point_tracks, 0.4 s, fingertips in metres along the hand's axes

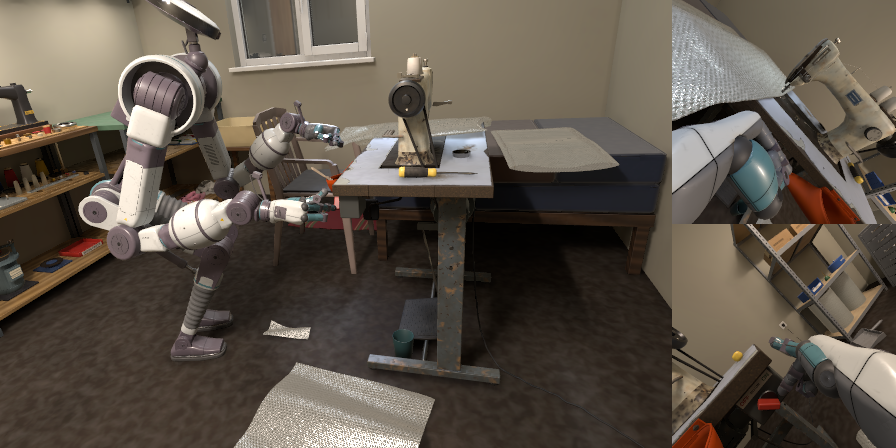R -23 -47 1293, 88 -5 47, 46 29 -84, 0, tips 82 107 104, 24 68 156, 8 55 93. L -9 -306 1656, 25 58 -78, -95 1 -30, 0, tips 30 -54 100, 26 -60 154, 8 -54 93. Base. Camera 1132, -8 -92 -39
0: (289.5, 208.7, 1.237)
1: (325.7, 206.3, 1.301)
2: (328.7, 208.0, 1.285)
3 thumb: (0.082, 0.107, 0.104)
4 index: (0.024, 0.068, 0.156)
5 middle: (0.008, 0.055, 0.093)
10: (325.4, 129.3, 1.749)
11: (330.2, 142.2, 1.653)
12: (335.3, 142.5, 1.659)
13 thumb: (0.030, -0.054, 0.100)
14 index: (0.026, -0.060, 0.154)
15 middle: (0.008, -0.054, 0.093)
base: (0.000, 0.000, 0.000)

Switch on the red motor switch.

0: (292.9, 211.7, 1.257)
1: (328.5, 209.3, 1.321)
2: (331.5, 211.0, 1.304)
3 thumb: (0.034, 0.052, 0.097)
4 index: (0.024, 0.070, 0.156)
5 middle: (0.009, 0.054, 0.092)
10: (325.3, 129.2, 1.749)
11: (330.2, 142.2, 1.653)
12: (335.2, 142.4, 1.659)
13 thumb: (0.030, -0.055, 0.099)
14 index: (0.026, -0.059, 0.153)
base: (0.000, 0.000, -0.001)
